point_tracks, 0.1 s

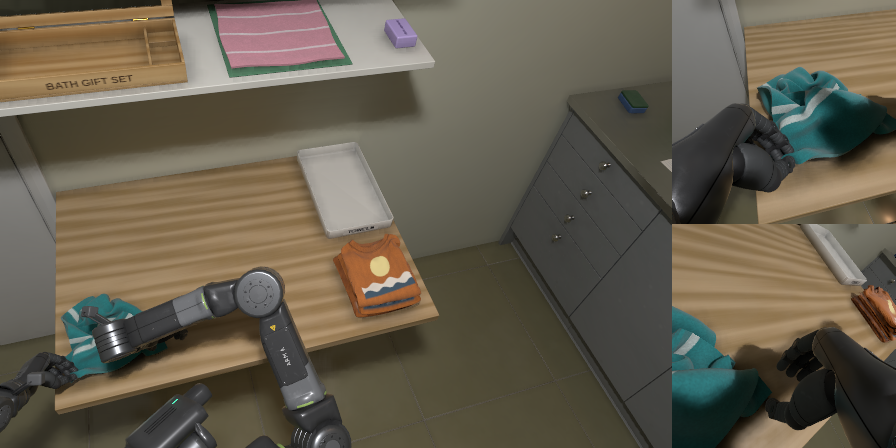R -418 272 1274, -13 59 80, 55 -63 55, 36, tips 15 21 124, 21 72 125, 4 72 125, -12 73 122, -28 75 109. L -598 343 1208, 42 39 82, 39 73 -56, 0, tips 16 -44 122, 20 -58 125, 4 -56 123, -13 -53 121, -28 -55 110. Base. Camera 1244, 9 -63 -77
0: (152.5, 314.4, 1.178)
1: (151.1, 345.7, 1.259)
2: (168.2, 328.4, 1.290)
3: (0.015, 0.021, 0.124)
4: (0.021, 0.072, 0.125)
5: (0.004, 0.072, 0.125)
6: (-0.012, 0.073, 0.122)
7: (-0.028, 0.075, 0.109)
10: (22.6, 365.3, 1.110)
11: (70.9, 378.7, 1.202)
12: (69.8, 370.8, 1.213)
13: (0.016, -0.044, 0.122)
14: (0.020, -0.058, 0.125)
15: (0.004, -0.056, 0.123)
16: (-0.013, -0.053, 0.121)
17: (-0.028, -0.055, 0.110)
base: (0.000, 0.000, 0.000)

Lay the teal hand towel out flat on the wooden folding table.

0: (151.7, 316.1, 1.186)
1: (150.0, 346.7, 1.267)
2: (168.2, 330.4, 1.296)
3: (0.015, 0.022, 0.124)
5: (0.004, 0.072, 0.126)
7: (-0.027, 0.075, 0.109)
10: (22.7, 365.1, 1.110)
11: (70.9, 378.5, 1.203)
12: (69.9, 370.6, 1.214)
13: (0.019, -0.066, 0.110)
14: (0.020, -0.041, 0.118)
15: (0.004, -0.052, 0.121)
